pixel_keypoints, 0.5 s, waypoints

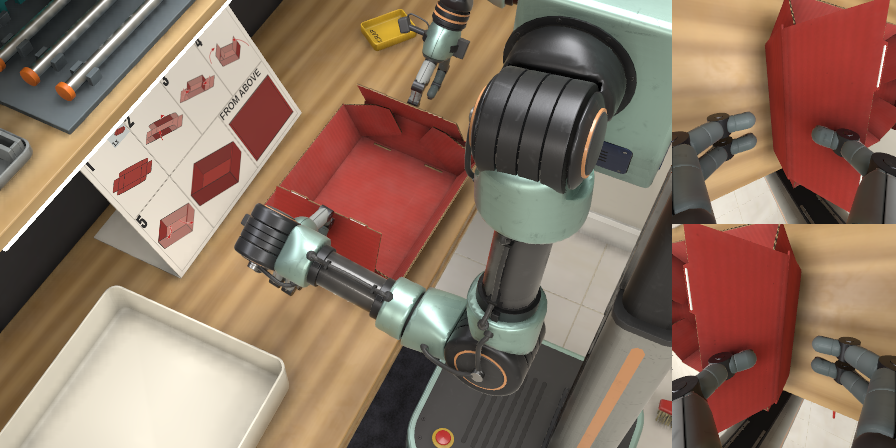R 149 -221 1458, -27 80 54, 36 -44 82, 52, tips 0 -35 133, 12 34 134, -12 34 134. L -38 43 1288, 21 11 97, 51 -86 -1, 53, tips 0 35 133, 12 -35 134, -12 -34 134. Base. Camera 1202, -5 -56 -82

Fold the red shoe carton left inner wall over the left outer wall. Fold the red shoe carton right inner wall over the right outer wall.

R588263499561365494578348497t500500500i500500500m500500500 L469507536504489531483553530t500501500i500500500m500500500 B500500500
